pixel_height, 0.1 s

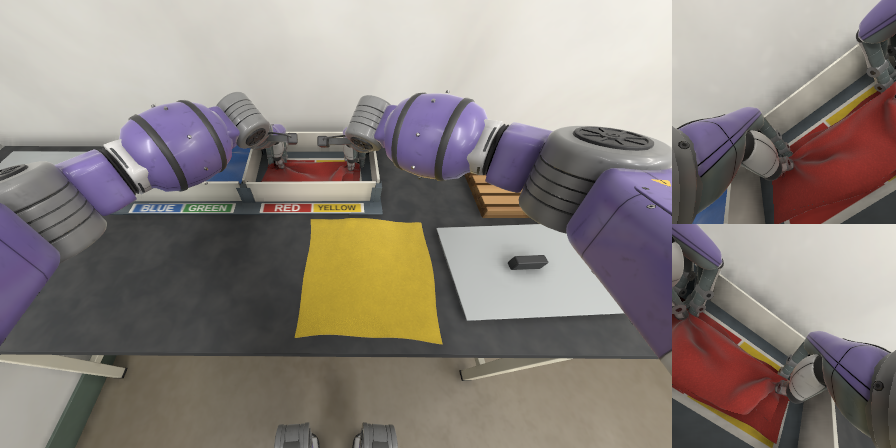R 37 445 505, -1 100 5, -4 -5 100, 0, tips 16 41 124, 21 52 126, 4 50 125, -13 47 122. L -141 446 515, 0 100 5, -5 5 -100, 0, tips 16 -40 123, 22 -52 126, 7 -52 125, -12 -47 122. Base. Head 0 54. Camera 471, 0 81 58, 100 0 0

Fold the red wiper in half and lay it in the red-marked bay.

R350165024t505534482i497476488m501491495r500500500 L280163024t503466482i497522489m498511494r500499500 B500500500
